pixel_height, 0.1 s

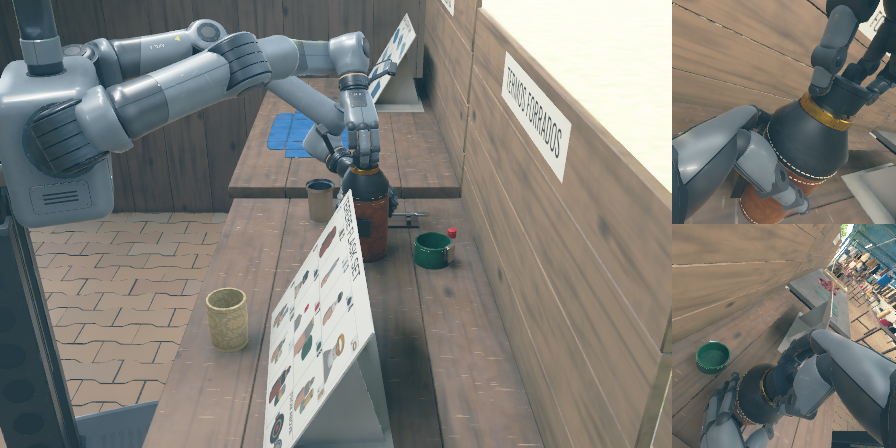R 61 517 1319, 3 100 3, 9 3 -100, 42, tips 9 17 122, 26 74 124, 6 78 123, -14 42 57. L 63 636 1328, -1 50 -87, -100 0 1, 96, tips 16 13 121, 29 -106 123, 6 -98 126, -17 -97 121. Base. Camera 750, 0 46 89, 100 1 0

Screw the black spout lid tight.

R366156229501501501487t499500500i500499500m500499500r500499500 L367204113500499499496t499500500i500499500m500499500r500500500
